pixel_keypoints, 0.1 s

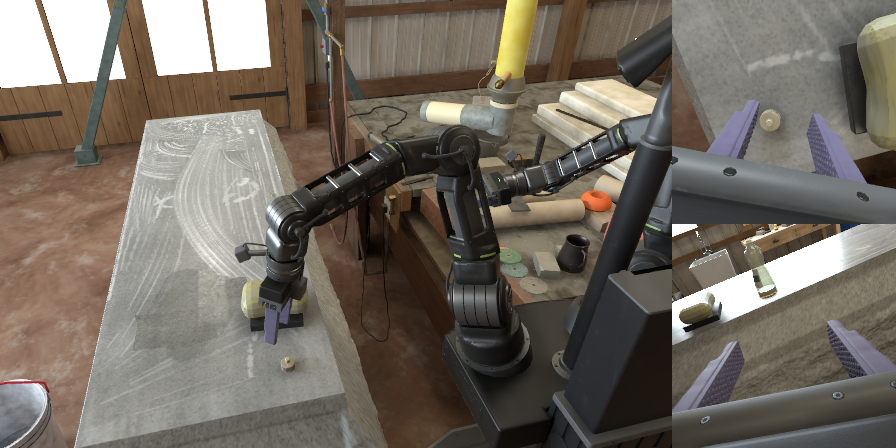R 312 -67 1334, -96 22 16, 3 -49 87, 88. L -119 209 998, -14 83 54, 30 -48 82, 52. Camera 1052, -1 -83 -56

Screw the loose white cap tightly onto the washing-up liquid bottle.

R639448500598477499592451499 L445606500454655500437691503
